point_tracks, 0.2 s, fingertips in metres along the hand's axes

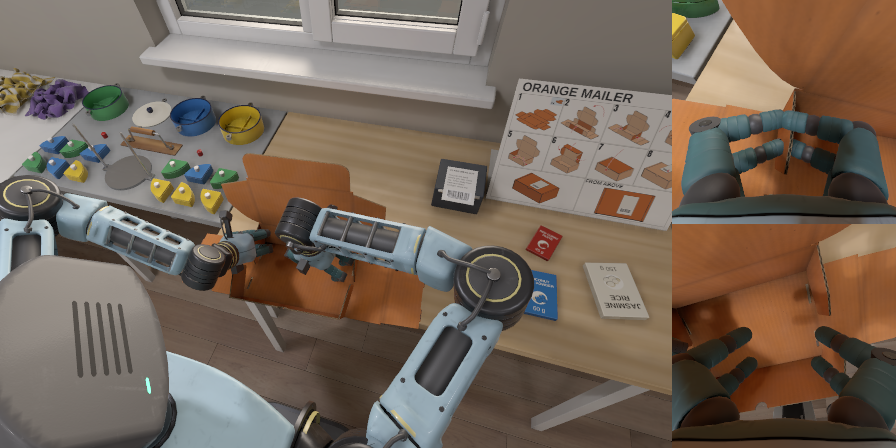R -27 87 830, 14 40 91, 89 35 -29, 60, tips 19 -38 120, 19 38 120, -19 38 120, -19 -38 120. L -195 35 936, 26 -22 94, 96 -8 -28, 0, tips 19 4 103, 19 -5 105, -19 -6 109, -19 7 111. Base. Camera 821, -7 -58 -81
0: (311.4, 243.9, 0.721)
1: (306.5, 256.1, 0.842)
2: (338.7, 270.1, 0.819)
3 thumb: (0.019, -0.038, 0.120)
4 index: (0.019, 0.038, 0.120)
5 middle: (-0.019, 0.038, 0.120)
6 ring: (-0.019, -0.038, 0.120)
10: (230.0, 251.2, 0.823)
11: (259.1, 236.9, 0.933)
12: (251.8, 237.5, 0.938)
13 thumb: (0.019, 0.004, 0.103)
14 index: (0.019, -0.005, 0.105)
15 middle: (-0.019, -0.006, 0.109)
16 ring: (-0.019, 0.007, 0.111)
base: (0.000, 0.000, 0.000)

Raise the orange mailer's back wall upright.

0: (325.1, 246.7, 0.715)
1: (316.0, 260.8, 0.833)
2: (351.6, 267.1, 0.817)
10: (230.9, 252.1, 0.827)
11: (259.5, 238.8, 0.938)
12: (252.2, 239.3, 0.944)
13 thumb: (0.019, -0.004, 0.099)
14 index: (0.019, 0.009, 0.094)
15 middle: (-0.019, 0.009, 0.093)
16 ring: (-0.019, -0.010, 0.092)
